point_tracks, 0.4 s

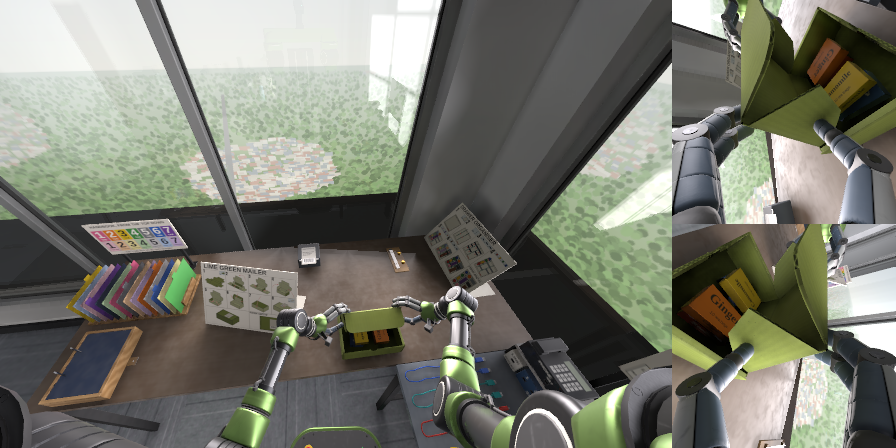R 245 343 885, -90 11 43, -31 -85 -43, 67, tips 0 -43 146, 12 42 147, -12 41 146. L 27 361 865, 81 -4 58, -23 90 38, 67, tips 0 42 146, 12 -42 146, -12 -41 146. Base. Camera 1030, 0 -73 -69
0: (429.8, 311.9, 0.833)
1: (399.0, 317.3, 0.904)
2: (394.9, 302.2, 0.866)
3: (0.000, -0.043, 0.146)
4: (0.012, 0.042, 0.147)
5: (-0.012, 0.041, 0.146)
10: (315.2, 326.0, 0.796)
11: (339.3, 324.6, 0.882)
12: (344.8, 308.0, 0.849)
13: (0.000, 0.042, 0.146)
14: (0.012, -0.042, 0.146)
15: (-0.012, -0.041, 0.146)
base: (0.000, 0.000, 0.000)

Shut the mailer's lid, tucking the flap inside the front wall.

0: (429.8, 322.2, 0.845)
1: (398.8, 324.1, 0.919)
2: (395.5, 314.8, 0.864)
3: (0.000, -0.042, 0.145)
4: (0.012, 0.041, 0.147)
5: (-0.012, 0.042, 0.147)
10: (315.5, 336.6, 0.807)
11: (339.2, 331.3, 0.897)
12: (346.6, 320.7, 0.847)
14: (0.012, -0.041, 0.146)
15: (-0.012, -0.041, 0.147)
